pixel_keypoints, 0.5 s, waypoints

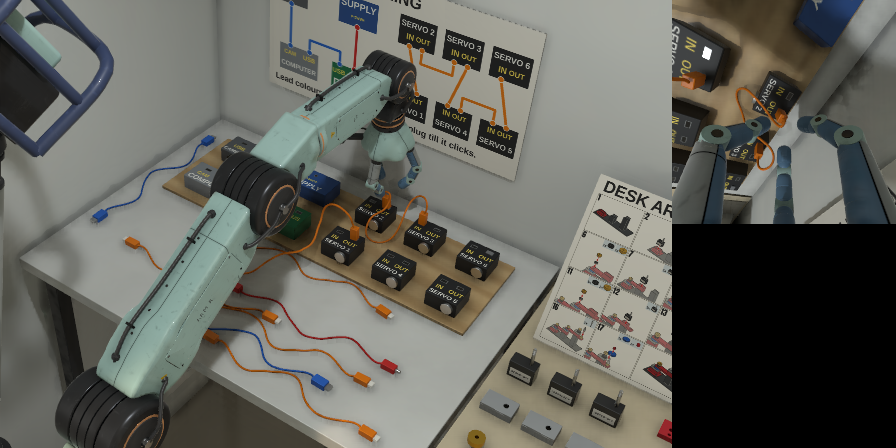R 97 -79 1744, 4 67 74, 55 -64 54, 36, tips 0 -26 147, 22 13 147, -23 13 146. Base. Camera 1152, 5 -77 -64

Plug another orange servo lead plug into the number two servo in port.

R550380512544461513556439509t500504500i497498500m503498500 B499500500
